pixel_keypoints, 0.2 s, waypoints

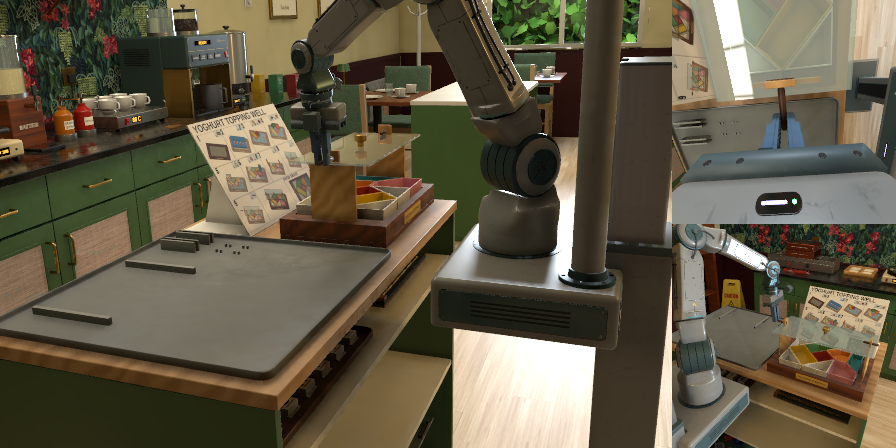R -29 -139 1521, 9 91 41, 92 8 -38, 9. Base. Camera 493, -4 -96 -28

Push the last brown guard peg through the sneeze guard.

R481321503483401502491402504 B500500500
